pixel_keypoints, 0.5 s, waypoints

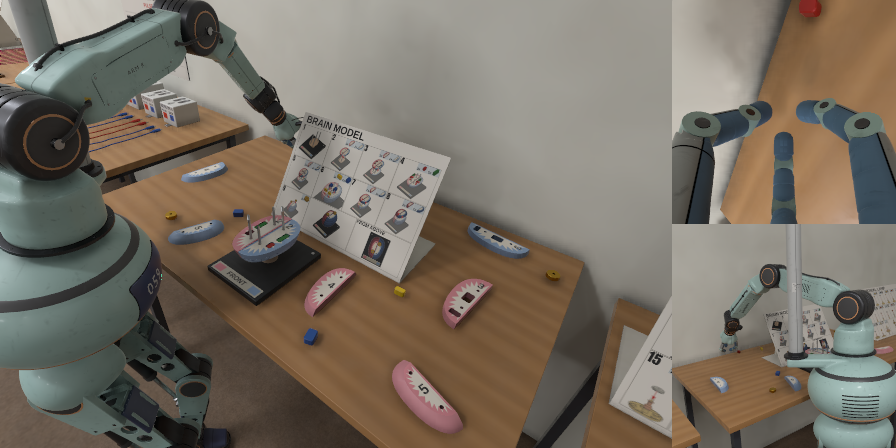R -115 -272 1284, 44 42 79, -62 78 -7, 24, tips 0 -20 147, 18 10 147, -18 10 147. Base. Camera 598, 4 -81 -58

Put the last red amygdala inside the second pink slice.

R449352499472375500462392499t500500499i500500500m501500499 B502499500
